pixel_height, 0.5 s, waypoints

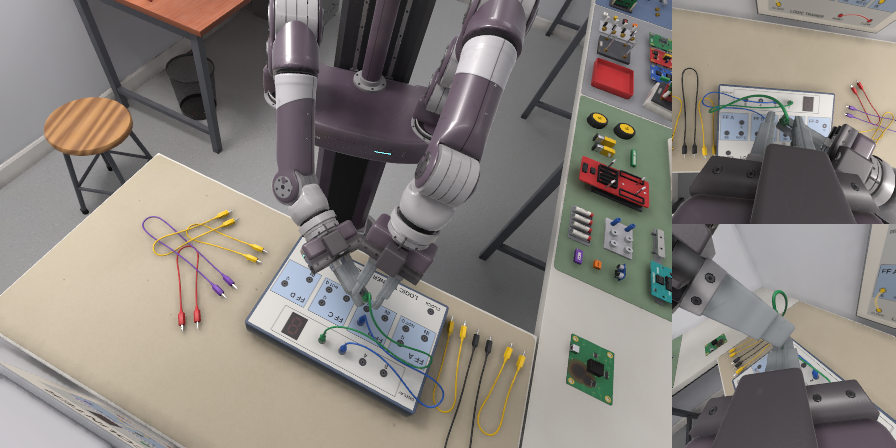R 116 585 246, 55 29 -78, -84 14 -53, 3. L 122 545 238, -27 90 -33, -84 -6 53, 26. Base. Camera 806, 10 83 55, 99 -12 0

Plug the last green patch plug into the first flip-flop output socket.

R360296220500500500497 L366296259499500500500 B500500500
